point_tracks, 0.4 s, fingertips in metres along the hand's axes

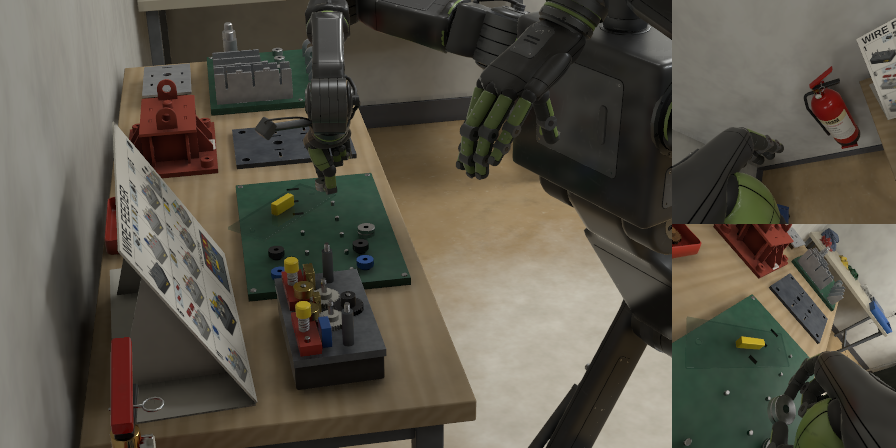R -14 -61 1801, 17 85 49, -22 -45 86, 13, tips 17 27 106, 18 66 108, 7 43 66, -9 40 58, -21 41 53. L 188 -83 1168, 4 88 47, 85 -28 45, 96, tips 15 12 123, 21 -106 124, 4 -106 125, -13 -107 122, -28 -104 102. Base. Camera 1766, -4 -88 -47
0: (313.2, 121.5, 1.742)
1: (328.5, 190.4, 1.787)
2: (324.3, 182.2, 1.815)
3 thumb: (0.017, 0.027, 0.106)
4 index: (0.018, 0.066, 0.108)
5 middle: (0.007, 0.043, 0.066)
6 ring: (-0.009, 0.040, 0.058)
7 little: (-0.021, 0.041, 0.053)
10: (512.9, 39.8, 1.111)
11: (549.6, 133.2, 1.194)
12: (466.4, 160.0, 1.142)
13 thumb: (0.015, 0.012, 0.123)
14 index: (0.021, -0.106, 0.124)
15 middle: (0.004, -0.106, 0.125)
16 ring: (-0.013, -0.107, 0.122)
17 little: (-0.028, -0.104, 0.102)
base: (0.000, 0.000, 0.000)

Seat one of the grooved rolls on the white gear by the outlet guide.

0: (309.5, 126.0, 1.628)
1: (325.4, 197.7, 1.678)
2: (322.8, 192.2, 1.695)
3 thumb: (0.018, 0.032, 0.104)
4 index: (0.019, 0.060, 0.105)
5 middle: (0.007, 0.044, 0.062)
6 ring: (-0.010, 0.042, 0.057)
7 little: (-0.021, 0.042, 0.052)
10: (512.5, 41.2, 1.110)
11: (549.2, 134.4, 1.193)
12: (465.9, 161.4, 1.141)
